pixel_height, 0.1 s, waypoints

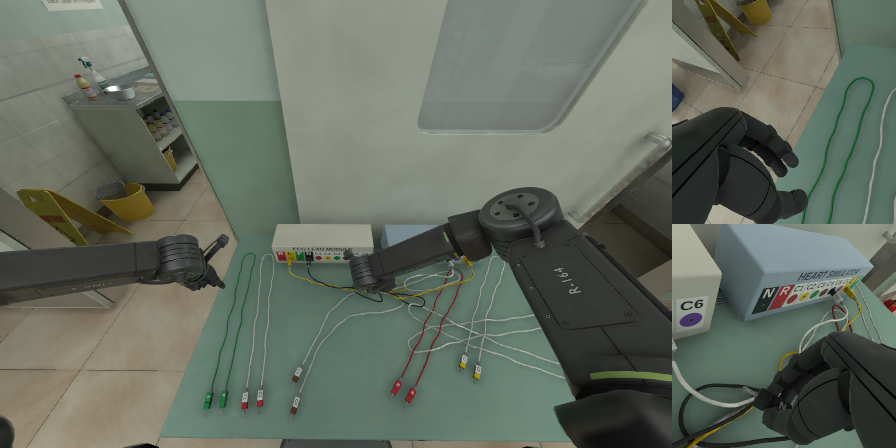R 119 619 351, -17 98 10, 89 10 45, 8, tips 13 28 104, 20 48 106, 6 49 105, -8 35 47, -18 35 43. L -307 523 300, 30 95 1, 83 -26 -49, 19, tips 12 -23 104, 20 -55 105, 5 -55 106, -8 -34 55, -18 -33 50. Base. Camera 695, 0 71 70, 100 0 0

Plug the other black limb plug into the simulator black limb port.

R388281077500526501492t502517494i498491497m499493497r500500501l500500500 L217282172500500500501t500500500i500500500m500500500r500500499l500500500 B500500500
